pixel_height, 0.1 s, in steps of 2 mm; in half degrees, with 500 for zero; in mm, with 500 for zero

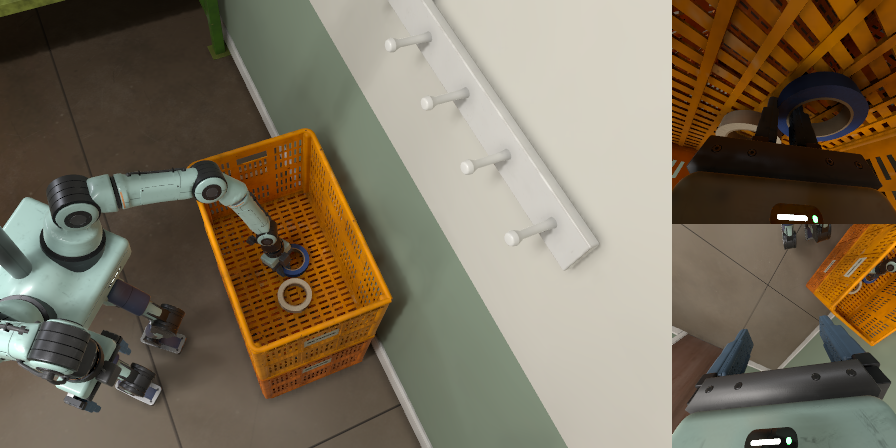R -333 1055 192, 0 100 0, 35 0 94, 94. L -57 1831 692, 22 96 -17, 61 0 80, 20. Camera 2237, 6 90 43, 100 -6 0

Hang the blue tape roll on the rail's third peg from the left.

R106376592 L283268204500500500480
